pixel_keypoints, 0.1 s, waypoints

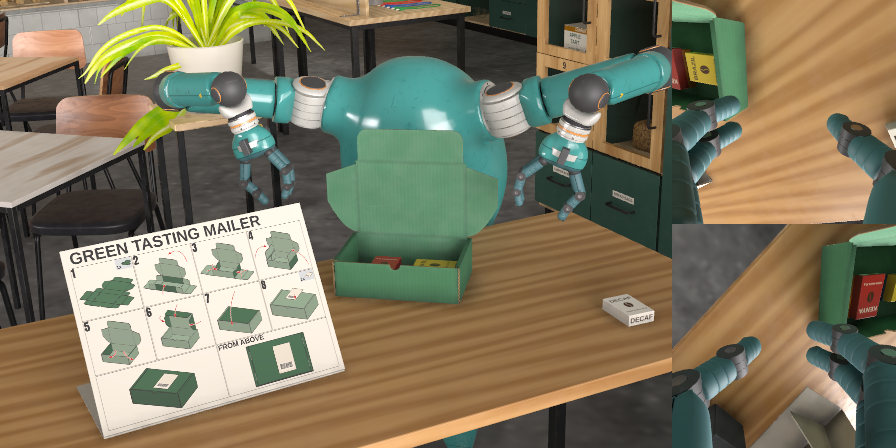R -128 -62 2086, 38 90 22, 89 -28 -37, 36, tips 0 -27 146, 12 26 147, -12 26 147. L 397 -37 1937, -28 86 42, 92 36 -13, 69, tips 0 44 146, 12 -42 147, -12 -42 147. Base. Camera 1608, -5 -94 -34

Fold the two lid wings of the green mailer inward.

R419378498429464499455451498t500500500i500500500m500500500 L724382501722476501681455499t500498500i500501500m500501500 B500500500
